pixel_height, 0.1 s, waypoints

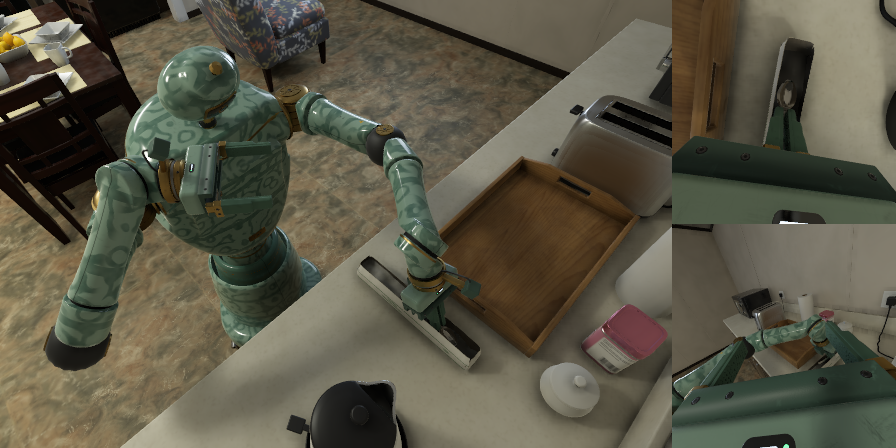R -142 427 435, 99 7 12, 12 1 -99, 110. L 160 751 317, 23 93 -28, -76 -1 -65, 4. Camera 796, -5 79 61, 100 6 0

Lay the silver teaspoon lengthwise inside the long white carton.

R263172369500500500500 L437321040502500502510
